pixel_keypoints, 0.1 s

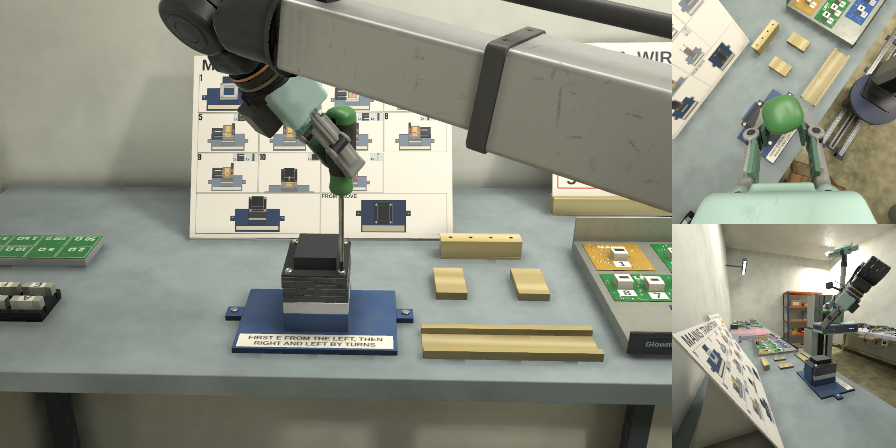R 3 -75 818, 53 56 64, 56 34 -76, 32. Base. Camera 505, -2 -91 -41

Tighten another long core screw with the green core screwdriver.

R439285499490386496513402501 B500500500
